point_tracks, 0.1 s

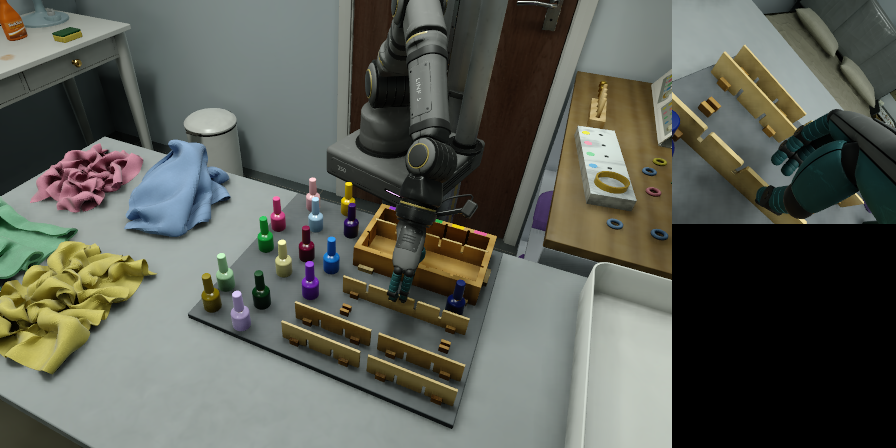R 115 109 794, -1 77 64, -42 58 -70, 22, tips 13 22 105, 17 57 105, 3 56 105. Base. Camera 1439, 1 -77 -64
0: (412.2, 234.2, 0.717)
1: (407.7, 279.7, 0.809)
2: (399.6, 296.7, 0.779)
3: (0.013, 0.022, 0.105)
4: (0.017, 0.057, 0.105)
5: (0.003, 0.056, 0.105)
base: (0.000, 0.000, 0.000)

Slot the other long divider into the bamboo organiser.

0: (411.7, 236.9, 0.720)
1: (407.2, 282.3, 0.811)
2: (399.4, 298.6, 0.783)
3: (0.013, 0.025, 0.105)
4: (0.017, 0.055, 0.105)
5: (0.003, 0.054, 0.105)
